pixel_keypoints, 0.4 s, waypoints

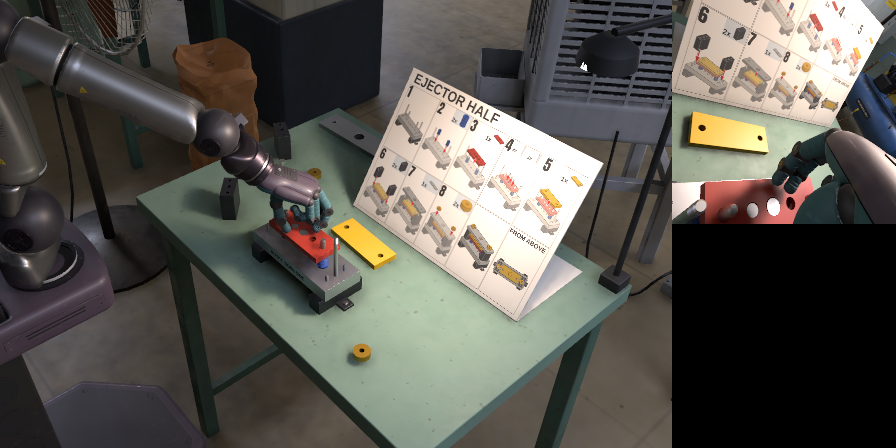R -59 0 1257, 9 79 60, 99 -12 1, 36, tips 15 18 125, 23 69 125, 7 70 125, -10 40 66, -22 40 59. Base. Camera 918, 0 -77 -64

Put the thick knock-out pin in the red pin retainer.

R455388488450479489480474489t501503500i500500500m500500500r500500500l500500500 B500500500
